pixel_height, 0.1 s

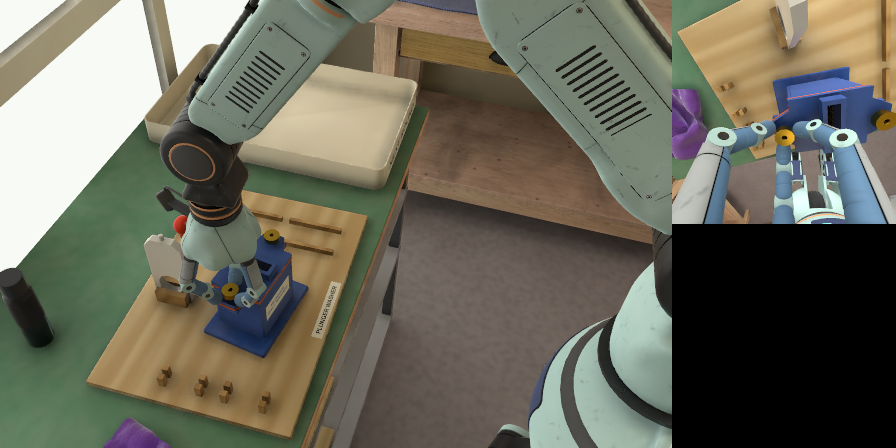R -131 690 542, 0 100 0, 91 0 41, 22, tips 0 -20 146, 16 11 146, -16 8 146. Base. Camera 814, 1 72 69, 100 -1 0

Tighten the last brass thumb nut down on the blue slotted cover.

R229289123500448500503t500499500i502499500m499501500
